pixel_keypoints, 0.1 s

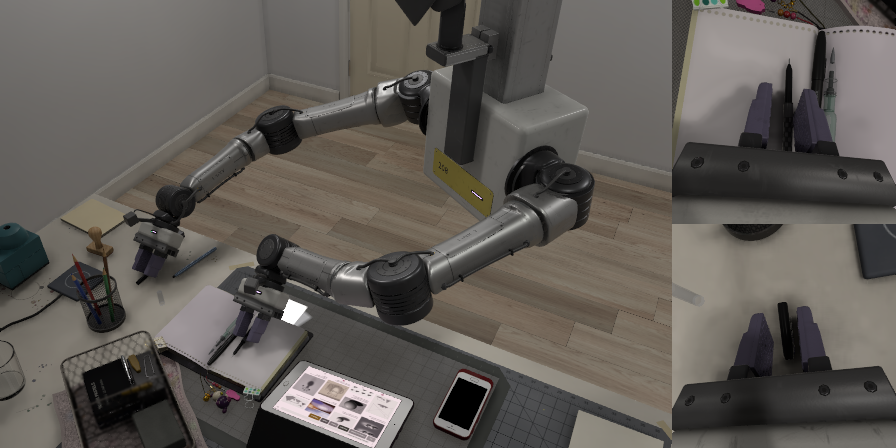R -445 105 1518, -37 92 -13, -87 -30 40, 26. L -181 224 1328, -37 92 -12, -87 -30 40, 24. Base. Camera 1037, -1 -79 -62

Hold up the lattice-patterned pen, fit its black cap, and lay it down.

R331495501314567504307563497 L434580500408659497415664504 B500500500
